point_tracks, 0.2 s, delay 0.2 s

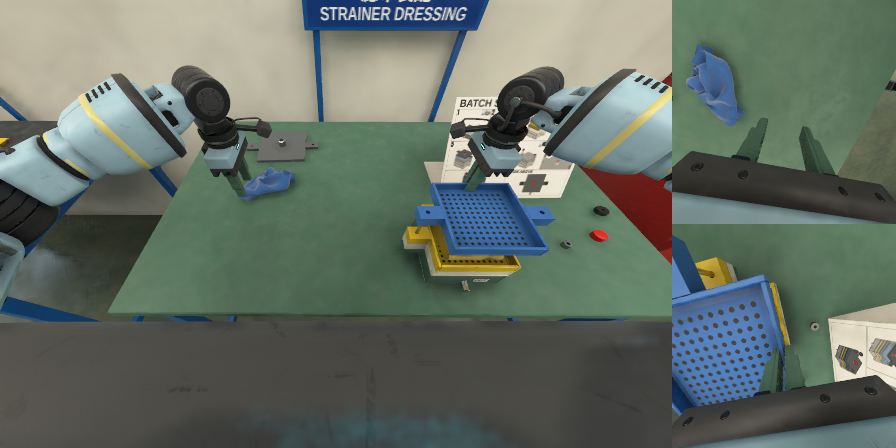R 328 -96 547, 0 59 81, 0 -81 59, 6. L -226 -99 549, 0 58 82, 1 82 -58, 45. Base. Head 0 54. Camera 573, 0 -58 -81
0: (497.7, 139.9, 0.451)
1: (470.9, 187.3, 0.540)
2: (467.2, 179.9, 0.555)
10: (222.4, 139.5, 0.451)
11: (239.6, 192.5, 0.530)
12: (245.7, 173.5, 0.567)
base: (0.000, 0.000, 0.000)
head: (-0.001, 0.951)

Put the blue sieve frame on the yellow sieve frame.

0: (495.7, 142.1, 0.456)
1: (469.2, 188.2, 0.546)
2: (466.4, 182.5, 0.558)
10: (222.1, 139.6, 0.450)
11: (239.4, 192.6, 0.529)
12: (245.5, 173.6, 0.567)
head: (-0.003, 0.950)
